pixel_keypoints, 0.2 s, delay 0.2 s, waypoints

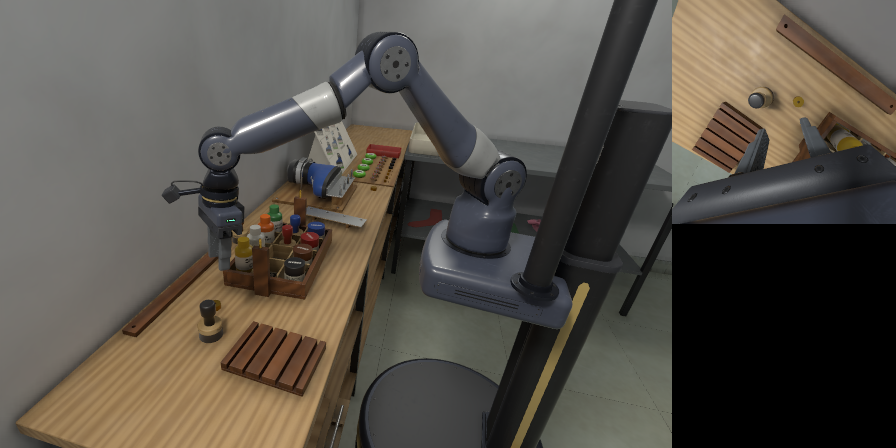R -238 68 757, -13 91 40, -59 -39 71, 47. Base. Camera 564, 5 -89 -45

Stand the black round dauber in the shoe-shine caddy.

R373491450380587453368562456 B500500500
